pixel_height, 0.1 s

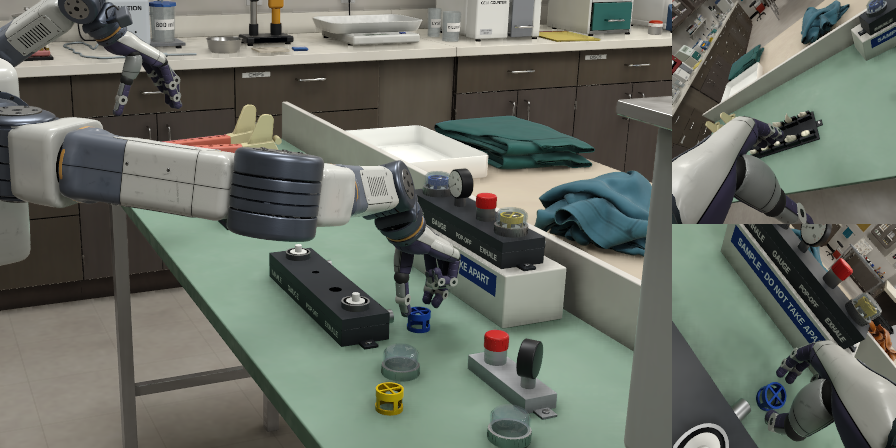R 132 562 1411, 0 100 0, 70 0 71, 43, tips 15 17 124, 24 76 125, 6 75 125, -10 40 66, -22 39 59. L -333 346 1803, 0 100 0, -77 0 -64, 96, tips 15 12 123, 21 -106 124, 4 -106 125, -13 -107 122, -28 -104 102. Base. Camera 605, 0 30 95, 100 -1 0

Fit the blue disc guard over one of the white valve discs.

R418308031500500500492t500504500i500495500m500495500r500500500l500500500 L147104258 B500500500
